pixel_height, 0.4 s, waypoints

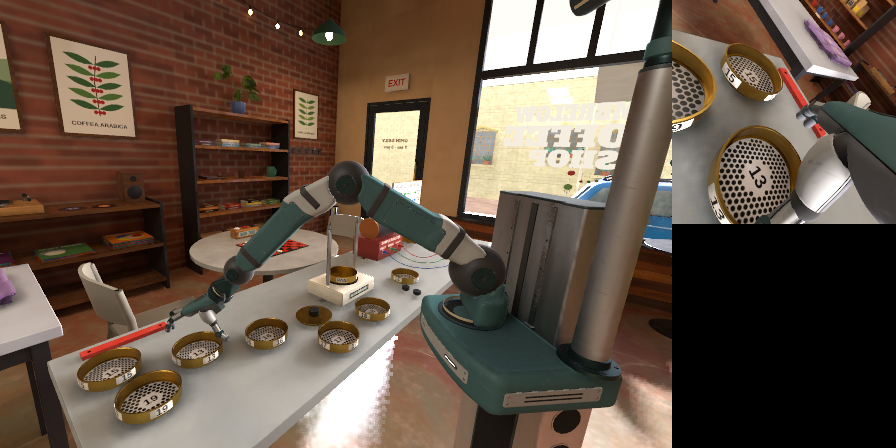R -355 498 720, -3 100 1, -98 -3 17, 96, tips 15 -36 106, 21 130 107, 4 130 108. Base. Camera 550, 1 22 97, 100 -4 0

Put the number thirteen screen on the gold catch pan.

R197347020500500500500t500500500i500500500m500500500 B500500500
